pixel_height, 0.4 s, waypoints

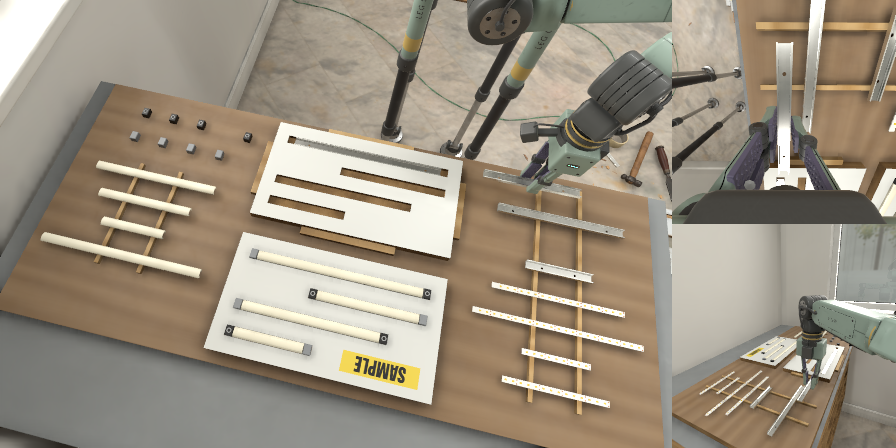R 387 648 353, 1 100 0, -23 0 -97, 16. Base. Camera 737, 3 93 37, 100 -3 0

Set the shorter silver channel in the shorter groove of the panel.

R453173089500500501494 B500500500
